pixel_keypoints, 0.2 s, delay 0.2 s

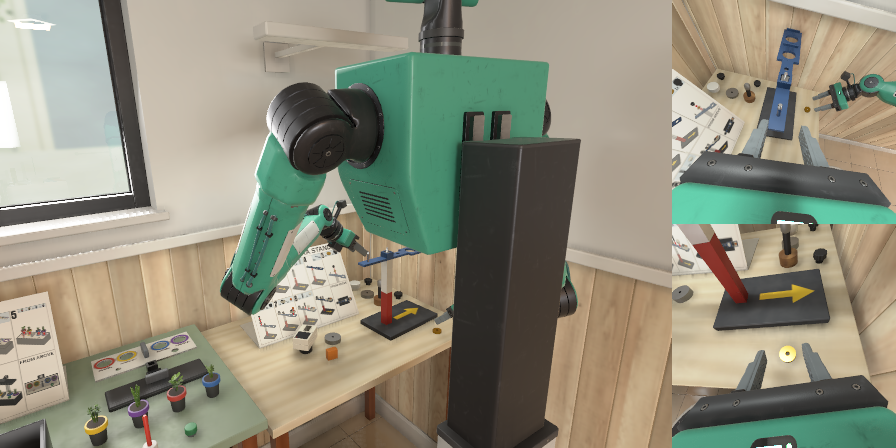R 377 329 1417, -51 53 68, 70 -20 68, 52. L 72 85 1312, 61 48 63, 63 19 -75, 45. Base. Camera 766, -3 -96 -26

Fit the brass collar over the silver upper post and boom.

R628624507 L499512500528541500514534500
